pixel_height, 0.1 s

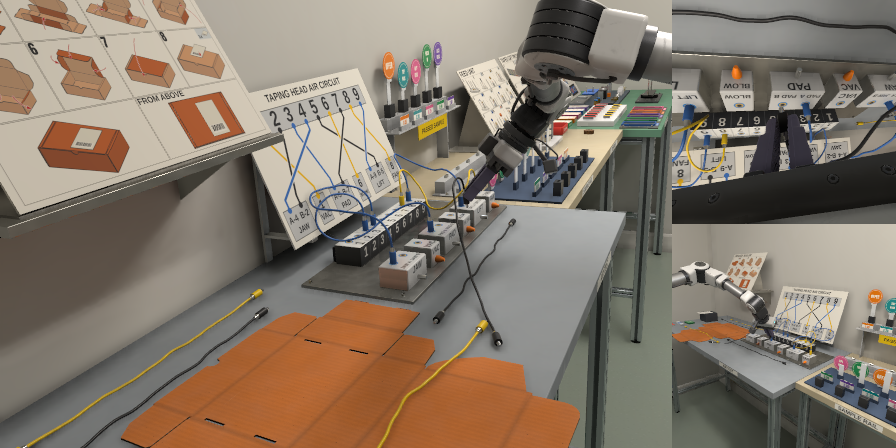R 235 345 1208, -63 77 11, -16 1 -99, 11. Base. Camera 458, -3 30 95, 100 9 0

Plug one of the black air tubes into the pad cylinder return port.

R453200096502502509490 B500500500
